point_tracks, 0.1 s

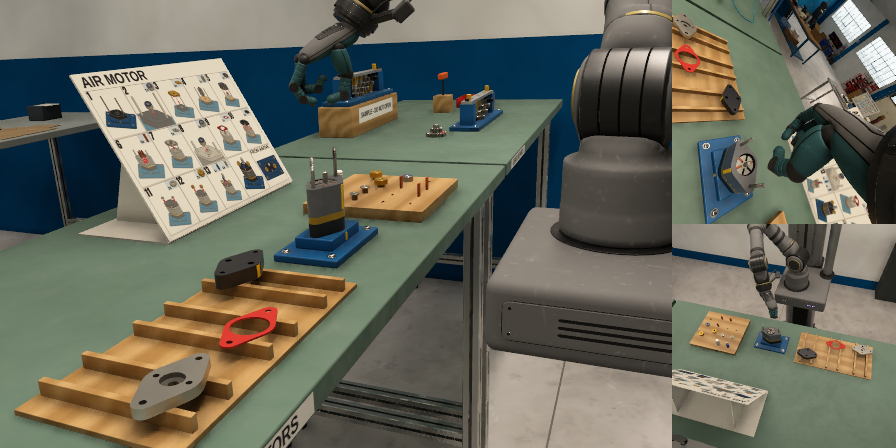R -20 -162 886, 2 95 32, -98 9 -20, 6, tips 15 26 90, 15 52 91, 5 37 62. Base. Camera 306, -5 -96 -29
0: (318.1, 14.8, 0.848)
1: (329.7, 105.4, 0.889)
2: (311.6, 106.4, 0.883)
3: (0.015, 0.026, 0.090)
4: (0.015, 0.052, 0.091)
5: (0.005, 0.037, 0.062)
base: (0.000, 0.000, 0.000)

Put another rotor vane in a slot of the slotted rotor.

0: (314.4, 31.7, 0.857)
1: (332.2, 119.6, 0.897)
2: (314.8, 122.3, 0.889)
3: (0.015, 0.027, 0.090)
